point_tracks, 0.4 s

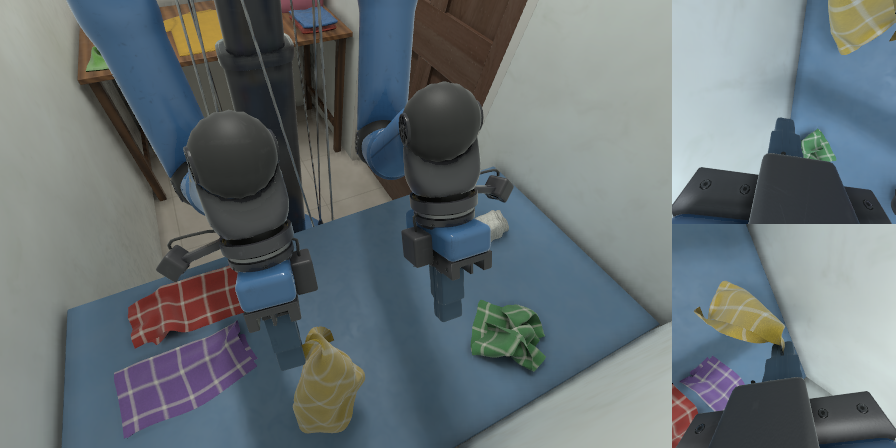R -51 144 368, 17 92 36, 19 33 -92, 2. L 139 104 409, 16 91 37, -28 -32 90, 0. Base. Camera 1444, 2 -61 -79
0: (262.4, 257.9, 0.325)
1: (288.9, 345.5, 0.379)
2: (290.2, 358.9, 0.358)
10: (442.8, 217.8, 0.364)
11: (442.2, 302.3, 0.418)
12: (451.7, 311.1, 0.400)
base: (0.000, 0.000, 0.000)

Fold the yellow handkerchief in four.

0: (262.4, 258.0, 0.325)
1: (289.0, 346.2, 0.377)
2: (290.2, 358.5, 0.359)
10: (442.8, 217.8, 0.364)
11: (441.4, 301.5, 0.420)
12: (452.6, 311.9, 0.398)
